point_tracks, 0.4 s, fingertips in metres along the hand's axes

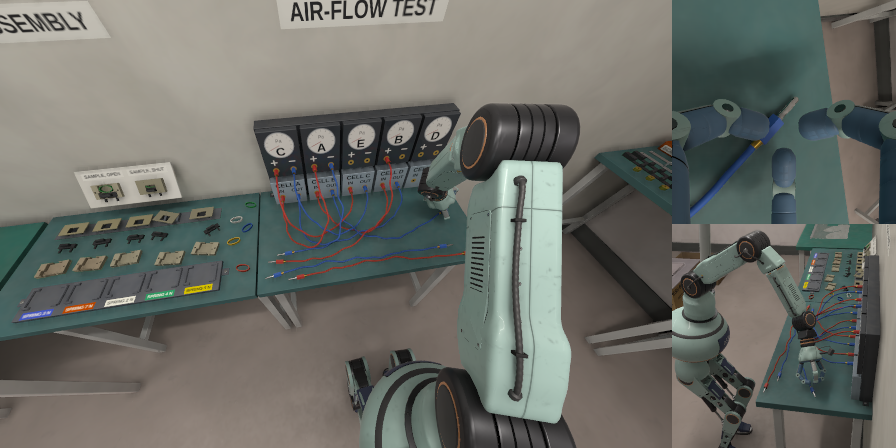R 415 -74 862, 53 19 83, 79 25 -56, 24, tips 0 -20 132, 17 10 132, -17 10 132. Base. Head -10 54. Camera 693, 0 -59 -81
0: (438.3, 194.8, 0.763)
1: (436.9, 202.8, 0.874)
2: (449.0, 205.0, 0.850)
3 thumb: (0.000, -0.020, 0.132)
4 index: (0.017, 0.010, 0.132)
5 middle: (-0.017, 0.010, 0.132)
base: (0.000, 0.000, 0.000)
head: (-0.175, 0.943)

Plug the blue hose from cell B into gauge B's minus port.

0: (439.3, 202.1, 0.778)
1: (437.3, 208.8, 0.890)
2: (447.3, 210.3, 0.871)
3 thumb: (0.000, -0.017, 0.131)
4 index: (0.014, 0.008, 0.130)
5 middle: (-0.013, 0.008, 0.130)
head: (-0.177, 0.940)
